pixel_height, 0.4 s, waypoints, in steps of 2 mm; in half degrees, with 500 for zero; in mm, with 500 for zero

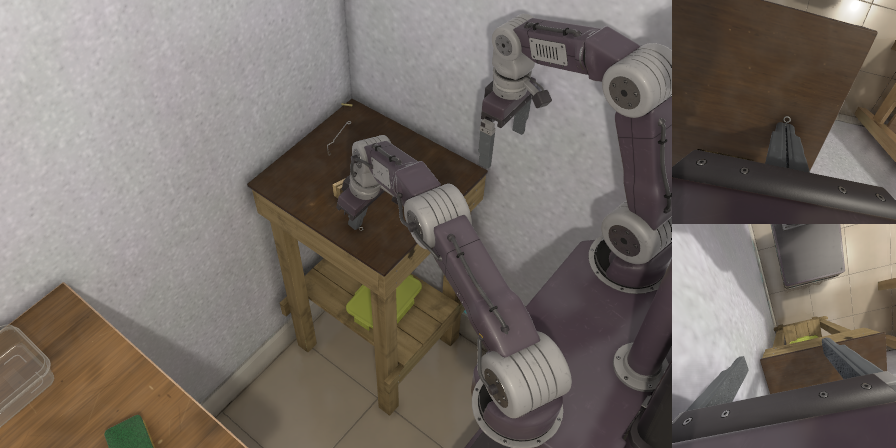R 257 1084 1081, 0 100 0, -67 0 -75, 110. L -53 1278 1056, -18 97 17, -67 0 -75, 0. Camera 2053, -6 77 63, 100 8 0

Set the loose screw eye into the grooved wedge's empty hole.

R499144484500500500500 L354220389500497497501
